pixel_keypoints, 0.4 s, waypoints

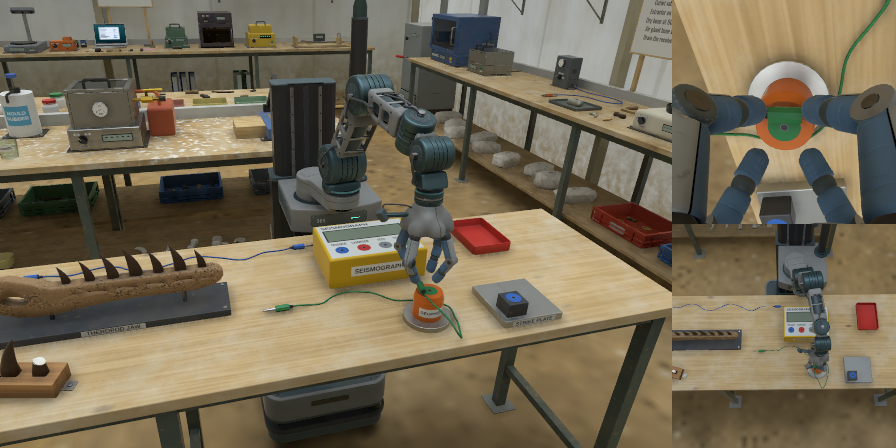R 192 103 1084, 0 93 37, 64 -29 71, 44, tips 0 -32 157, 32 0 158, 0 32 157, -32 0 158. Base. Camera 695, 1 -90 -44

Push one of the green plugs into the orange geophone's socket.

R590497491577580498593561501t500500500i500500500m500501500r499500500 B500500500
